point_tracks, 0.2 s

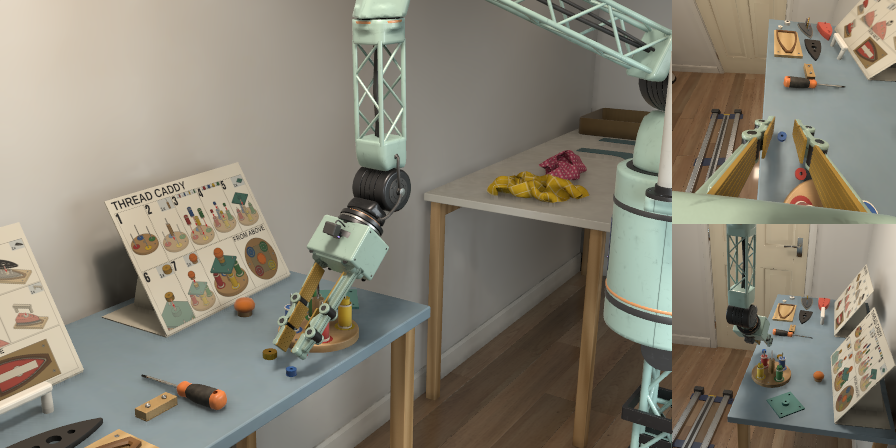R -75 212 1527, -48 83 -27, -71 -20 67, 37. Base. Camera 713, -1 -96 -29
0: (325.7, 283.1, 1.559)
1: (304.5, 344.0, 1.508)
2: (283.0, 334.8, 1.546)
base: (0.000, 0.000, 0.000)

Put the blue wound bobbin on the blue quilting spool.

0: (324.7, 291.6, 1.561)
1: (303.5, 352.6, 1.510)
2: (282.1, 343.2, 1.549)
